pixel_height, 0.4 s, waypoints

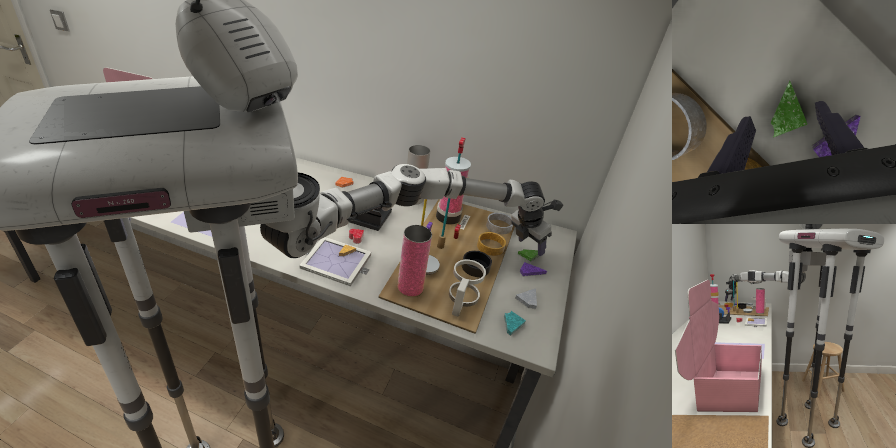R 610 954 1135, 31 93 18, 49 0 -87, 67. Base. Camera 1003, 0 61 79, 100 0 0

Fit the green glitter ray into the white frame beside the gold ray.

R529250021500501500490 B500500500
